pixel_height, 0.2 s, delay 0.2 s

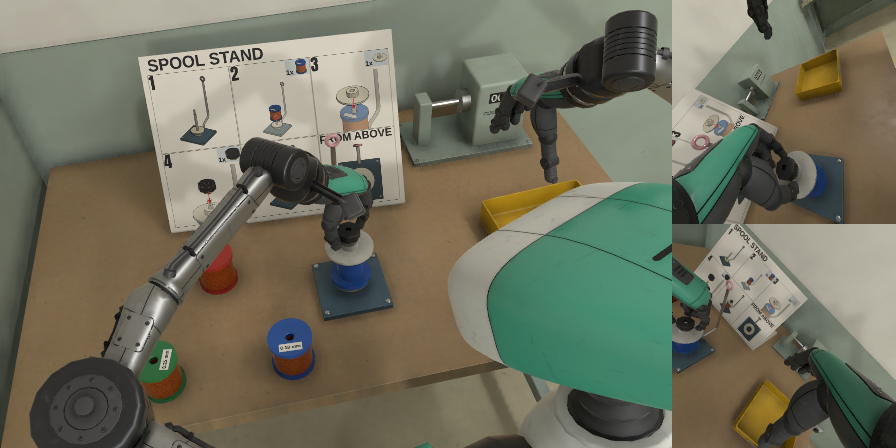R 226 544 656, 0 100 0, -40 0 92, 96, tips 15 -12 123, 21 106 124, 4 106 125, -13 107 122, -28 104 102. L -14 664 626, 1 100 0, -64 1 -77, 23, tips 14 -20 124, 15 -73 126, 6 -44 74, -10 -41 66, -21 -39 59. Base. Camera 795, -3 72 69, 100 5 0

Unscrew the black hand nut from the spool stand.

R523147251 L348231131500500500497t501497500i500505500m500500500r500500499l501500500 B500500500
